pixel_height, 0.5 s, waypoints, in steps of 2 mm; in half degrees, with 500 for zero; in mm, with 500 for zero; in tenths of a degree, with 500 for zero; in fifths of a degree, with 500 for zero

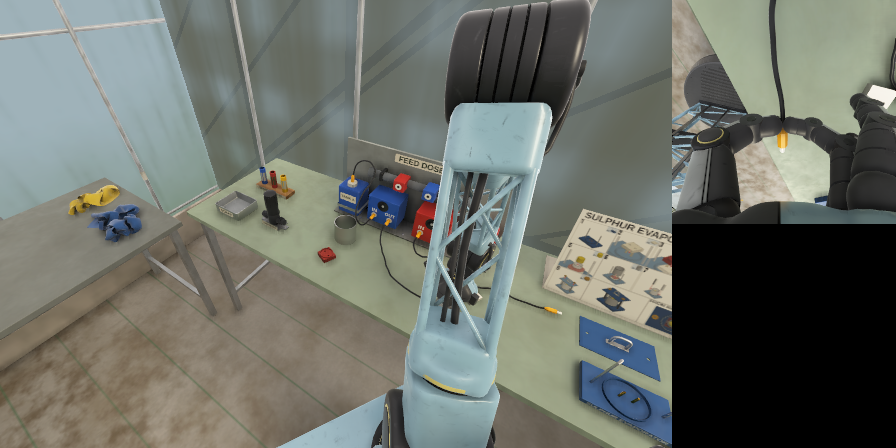R 328 773 487, 2 100 2, 81 -3 59, 0, tips 0 -14 157, 30 95 176, 0 9 160, -30 103 173. Base. Head -23 41. Camera 1704, 0 65 76, 100 0 0

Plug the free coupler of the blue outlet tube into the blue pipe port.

R435275508498444499500t500518488i500500500m500471478r500505497 B500500500
